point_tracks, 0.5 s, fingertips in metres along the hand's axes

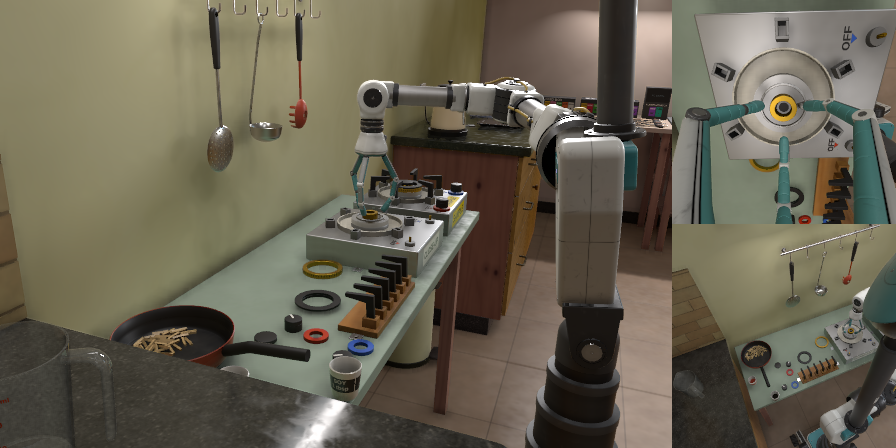R 88 -44 1576, -1 95 31, 58 26 -77, 63, tips 0 -39 199, 33 19 199, -33 19 199. Camera 1357, 1 -95 -31
0: (369.7, 162.2, 1.539)
1: (358.6, 203.0, 1.608)
2: (378.3, 210.4, 1.544)
3 thumb: (0.000, -0.039, 0.199)
4 index: (0.033, 0.019, 0.199)
5 middle: (-0.033, 0.019, 0.199)

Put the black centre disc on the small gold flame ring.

0: (349.6, 167.0, 1.418)
1: (338.5, 210.9, 1.487)
2: (359.2, 219.3, 1.422)
3 thumb: (0.000, -0.038, 0.199)
